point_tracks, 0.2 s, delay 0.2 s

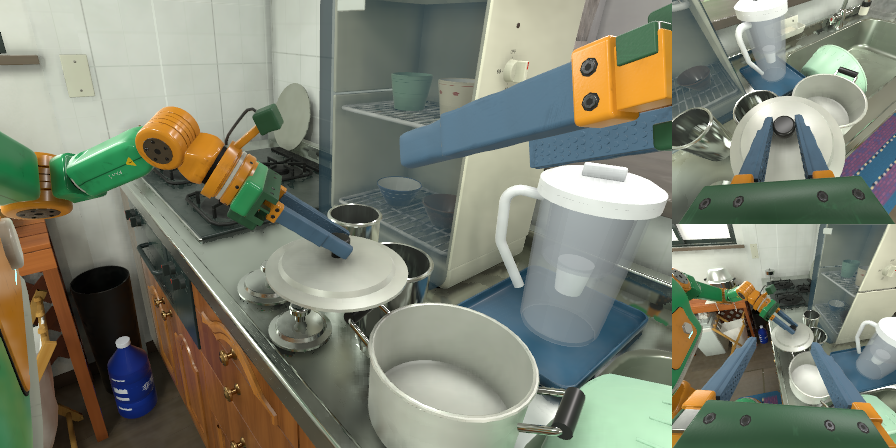R 84 -40 220, -40 1 91, 91 -5 40, 80. L 5 21 513, 81 50 30, 7 42 -90, 31. Camera 1265, 2 -91 -42
0: (829.4, 67.8, 0.110)
1: (413.6, 145.9, 0.200)
2: (556.7, 150.0, 0.240)
10: (255.1, 189.3, 0.477)
11: (340.6, 249.5, 0.490)
12: (337.3, 230.7, 0.536)

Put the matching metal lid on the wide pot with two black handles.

0: (837.4, 70.0, 0.109)
1: (416.7, 146.8, 0.199)
2: (559.4, 150.7, 0.239)
10: (287.1, 199.4, 0.457)
11: (373.7, 260.4, 0.471)
12: (373.3, 252.0, 0.489)
